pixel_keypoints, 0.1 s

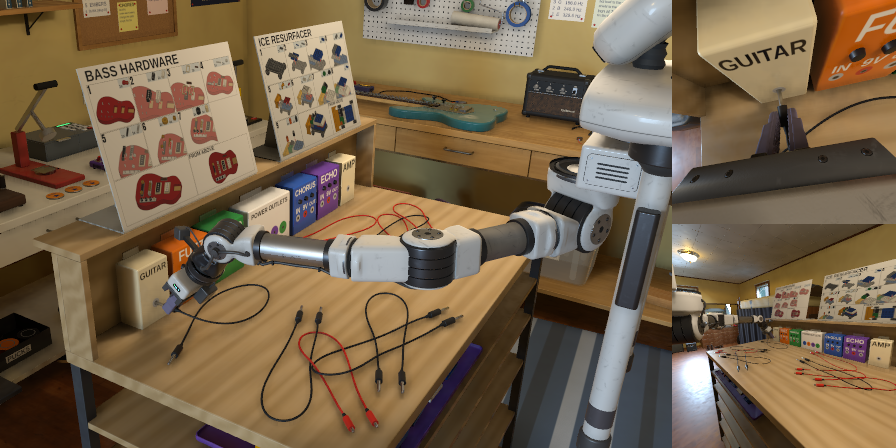R -325 161 1372, -57 58 58, 49 -33 81, 12. Base. Camera 1600, 3 -92 -39

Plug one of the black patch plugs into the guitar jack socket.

R363569501333621504340615497 B500500500
